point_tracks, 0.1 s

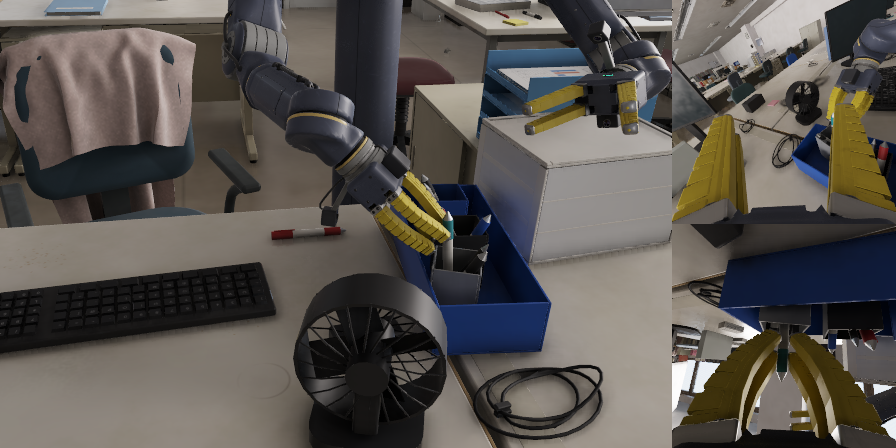R 148 20 972, 72 67 19, 21 -47 86, 10. L 329 -142 931, -64 42 -65, -74 -8 67, 110. Camera 614, 2 -88 -48
0: (379.2, 180.2, 0.948)
1: (437.3, 242.2, 0.959)
2: (439.0, 232.0, 0.984)
10: (606.8, 94.0, 1.008)
11: (529.8, 120.3, 0.974)
12: (622.1, 118.4, 0.887)

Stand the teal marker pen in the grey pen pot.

0: (380.0, 189.2, 0.955)
1: (437.8, 249.1, 0.970)
2: (438.9, 242.2, 0.987)
